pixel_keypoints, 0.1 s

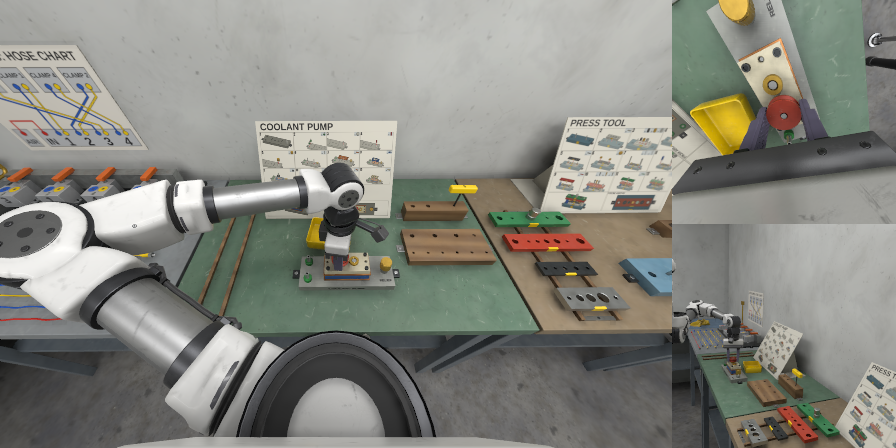R 10 83 558, 1 66 75, -17 74 -65, 42. Base. Head 0 49. Camera 561, 0 -66 -75

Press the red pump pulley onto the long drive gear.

R503500497505529505501567490 B500500500
